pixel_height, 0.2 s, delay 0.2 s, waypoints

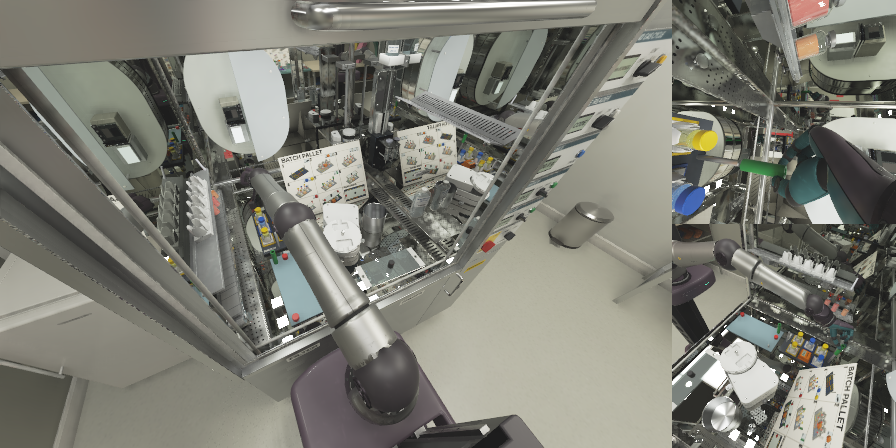R -354 605 835, 14 69 71, -96 -7 25, 6, tips 15 31 124, 16 60 125, 7 45 63, -10 42 56, -22 42 51. Base. Camera 784, 0 72 70, 100 0 0

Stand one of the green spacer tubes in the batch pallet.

R257185171499500499494t501509497i501491497m500500500r500499501l501499501 B500499500
